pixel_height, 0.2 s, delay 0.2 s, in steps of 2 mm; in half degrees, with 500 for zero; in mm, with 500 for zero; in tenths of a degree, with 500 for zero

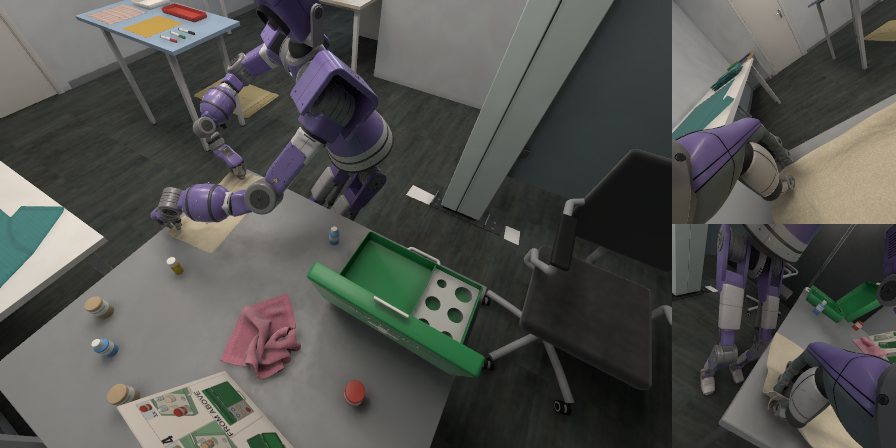R -396 890 949, 0 100 0, 83 0 -56, 9, tips 16 33 123, 24 57 126, 6 57 124, -10 42 61. L -575 890 676, 0 100 0, 91 0 -42, 7, tips 16 -36 123, 24 -58 126, 6 -58 125, -10 -40 61. Base. Camera 1648, 1 79 61, 100 -1 0

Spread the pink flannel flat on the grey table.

R238173379500500500528t499488502i500516499m500515501r500498505 L174225379500500500529t499514501i500485500m500485501r500500505 B500500500
